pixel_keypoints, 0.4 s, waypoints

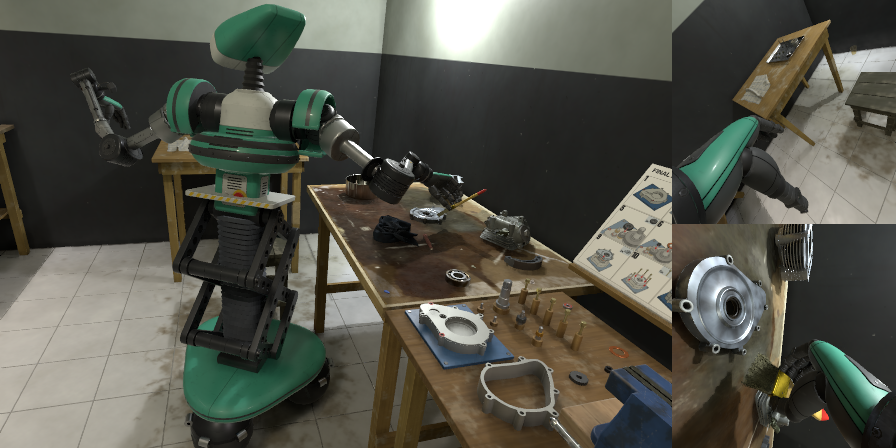R 405 -67 1468, 56 82 -12, 59 -29 75, 37, tips 15 20 124, 21 71 125, 4 72 125, -12 66 122, -28 67 109. L -866 -376 1650, -6 92 39, -27 37 -89, 96, tips 15 12 123, 21 -106 124, 4 -106 125, -13 -107 122, -28 -104 102. Base. Camera 581, 6 -92 -39

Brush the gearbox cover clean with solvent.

R586402505603444509607441501t503539486i499477492m500486495r500499499l500500500 L277310500270360500292353500 B500500500
